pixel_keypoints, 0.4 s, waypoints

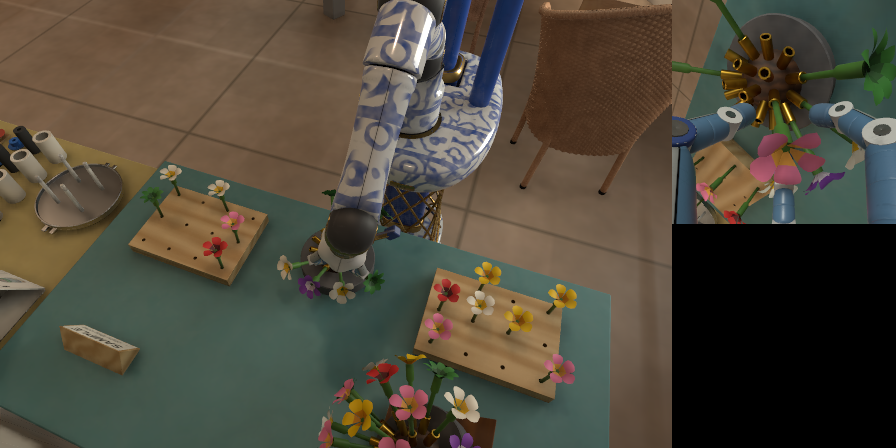R 8 63 852, -6 23 97, -25 94 -23, 49, tips 0 -34 146, 28 16 147, -27 15 146. Base. Camera 867, -1 -59 -81

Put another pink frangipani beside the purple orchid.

R507528494508517497498573494t500496501i504503500m495503500 B500500500
